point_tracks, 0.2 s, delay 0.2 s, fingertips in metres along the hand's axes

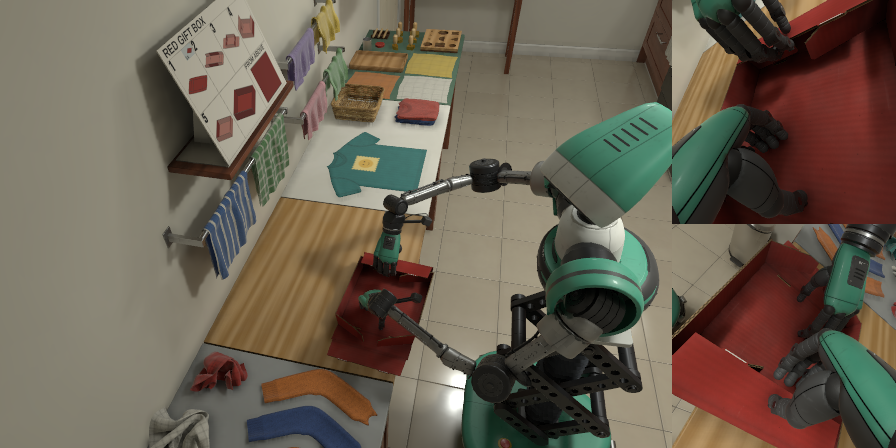R 185 142 1642, 12 59 79, -32 78 -54, 17, tips 15 30 124, 21 63 125, 4 62 125, -13 63 122, -28 65 109. L 129 284 1571, 5 73 68, 19 66 -73, 62, tips 15 -8 124, 21 -87 125, 4 -83 125, -12 -85 122, -27 -85 110. Base. Camera 1303, -6 -73 -68
0: (391.1, 246.3, 1.547)
1: (393.8, 262.3, 1.652)
2: (390.8, 271.8, 1.632)
3 thumb: (0.015, 0.030, 0.124)
4 index: (0.021, 0.063, 0.125)
5 middle: (0.004, 0.062, 0.125)
6 ring: (-0.013, 0.063, 0.122)
7 little: (-0.028, 0.065, 0.109)
10: (377.3, 290.1, 1.490)
11: (380.2, 325.8, 1.541)
12: (373.7, 304.8, 1.601)
13 thumb: (0.015, -0.008, 0.124)
14 index: (0.021, -0.087, 0.125)
15 middle: (0.004, -0.083, 0.125)
16 ring: (-0.012, -0.085, 0.122)
17 little: (-0.027, -0.085, 0.110)
base: (0.000, 0.000, 0.000)

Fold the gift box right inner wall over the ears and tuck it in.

0: (390.0, 246.7, 1.549)
1: (392.9, 262.8, 1.654)
2: (389.9, 272.3, 1.634)
3 thumb: (0.015, 0.031, 0.124)
7 little: (-0.028, 0.066, 0.109)
10: (377.2, 294.5, 1.500)
11: (380.4, 329.5, 1.552)
12: (374.0, 309.0, 1.610)
13 thumb: (0.015, -0.010, 0.125)
14 index: (0.021, -0.086, 0.125)
15 middle: (0.004, -0.084, 0.125)
17 little: (-0.027, -0.087, 0.109)
